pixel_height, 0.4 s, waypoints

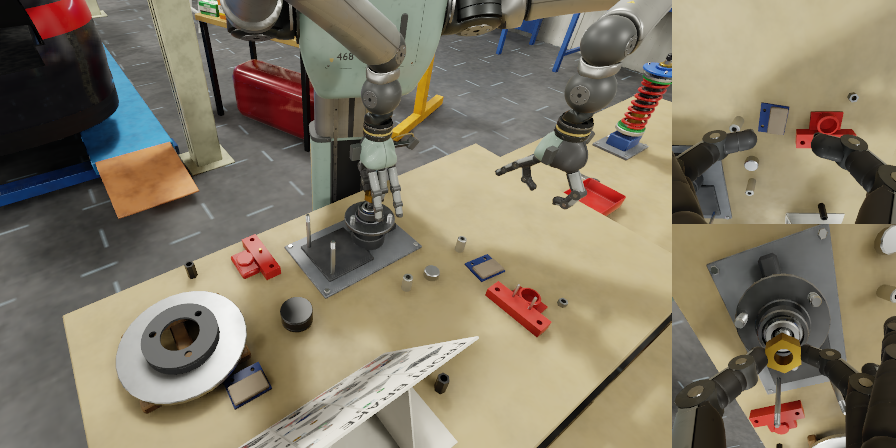R 89 549 717, 0 100 -1, 38 0 -93, 24, tips 0 -22 145, 23 88 141, 0 20 146, -23 79 144. L 447 513 661, 2 100 0, 52 -1 -85, 42, tips 0 31 129, 23 -103 129, 0 -29 131, -23 -103 129. Base. Camera 707, 1 67 74, 100 -1 0

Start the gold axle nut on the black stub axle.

R371193154500500500485t500513496i500500500m500481493r500500500 L542195194500500500499t500500500i500500500m500500500r500500500 B500501500
